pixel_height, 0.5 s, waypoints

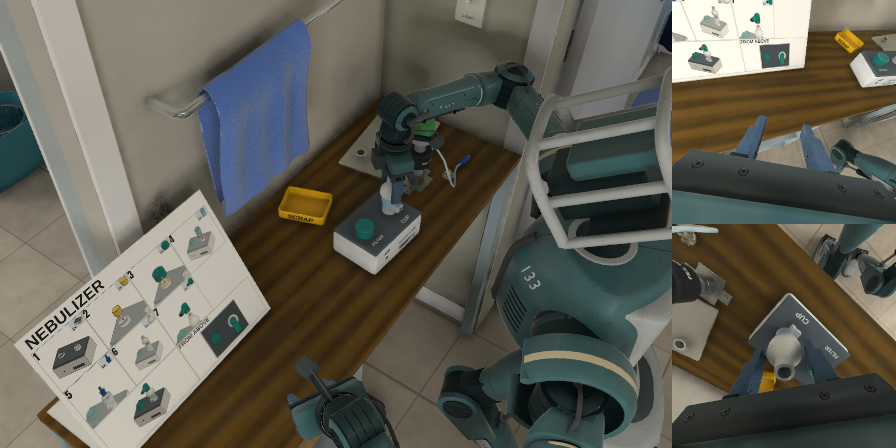R 124 1058 1078, 0 100 1, 27 1 -96, 53. L -36 1023 569, -34 70 63, 88 -1 48, 48. Base. Camera 1196, 0 74 68, 100 -1 0

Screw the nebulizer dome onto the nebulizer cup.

R390188138500500499487 L309392173 B500500500
